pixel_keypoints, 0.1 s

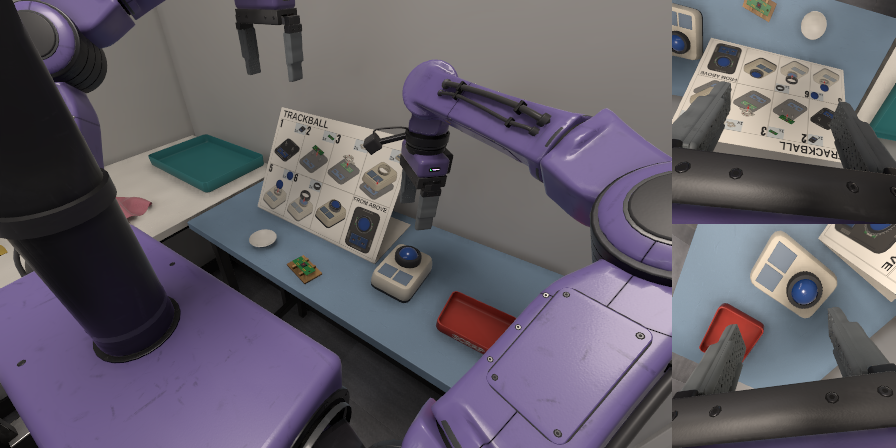R 150 -28 598, 2 80 60, -14 -59 79, 78. L -114 -282 578, 2 79 61, -82 -33 46, 94. Base. Camera 1348, -2 -79 -61

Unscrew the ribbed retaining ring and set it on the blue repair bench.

R583427603578525603572483584 L426149500 B500500500
